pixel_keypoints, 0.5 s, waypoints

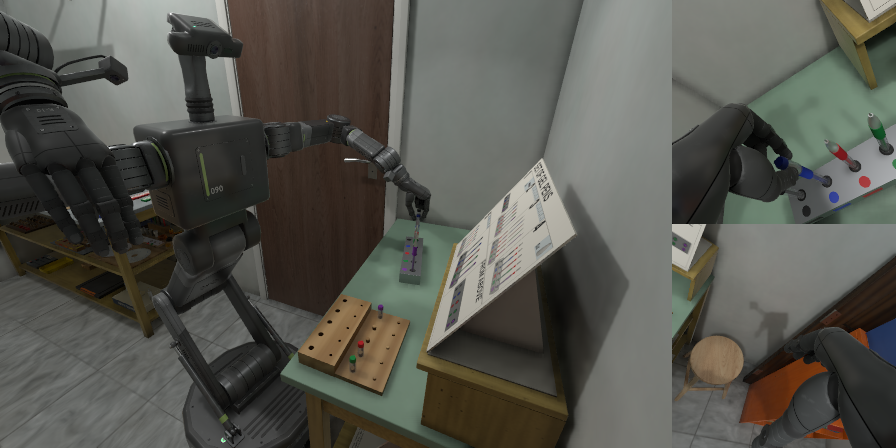R -274 0 376, 2 91 42, 80 24 -56, 96, tips 15 -12 123, 21 106 124, 4 106 125, -13 107 122, -28 104 102. L 282 -24 1075, 9 91 40, -96 -3 29, 2, tips 15 -35 124, 16 -59 126, 7 -45 62, -10 -43 56, -22 -42 50. Base. Camera 589, -2 -91 -42

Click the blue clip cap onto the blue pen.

R235344500 L581437499575487500586487497t500505500i499495500m500500500r500500500l500500500 B500500500
